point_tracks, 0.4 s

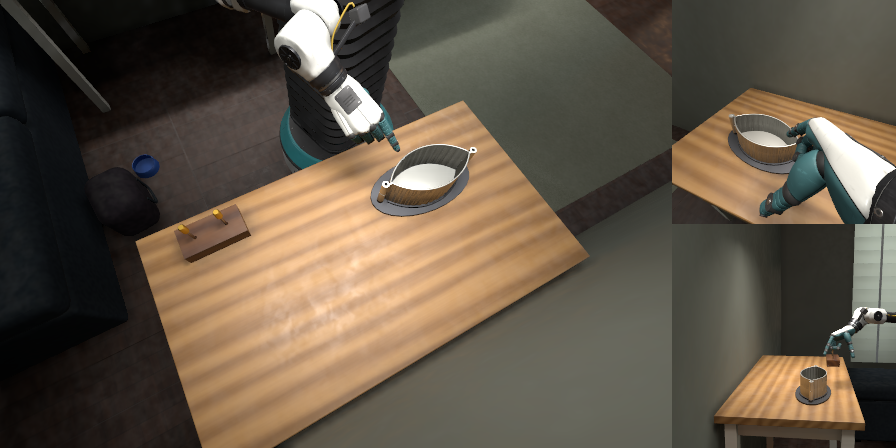R 92 -200 666, 45 14 88, 49 79 -37, 71, tips 15 -12 123, 15 106 124, 6 44 74, -10 40 66, -22 39 60. Base. Camera 693, 3 -36 -93
0: (356.9, 98.6, 0.560)
1: (367.7, 111.7, 0.683)
2: (391.4, 141.8, 0.650)
3: (0.015, -0.012, 0.123)
4: (0.015, 0.106, 0.124)
5: (0.006, 0.044, 0.074)
6: (-0.010, 0.040, 0.066)
7: (-0.022, 0.039, 0.060)
base: (0.000, 0.000, 0.000)

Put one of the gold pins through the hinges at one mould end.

0: (344.9, 99.8, 0.550)
1: (357.3, 121.8, 0.670)
2: (372.6, 143.1, 0.647)
3: (0.015, 0.008, 0.118)
4: (0.016, 0.082, 0.114)
7: (-0.021, 0.039, 0.060)
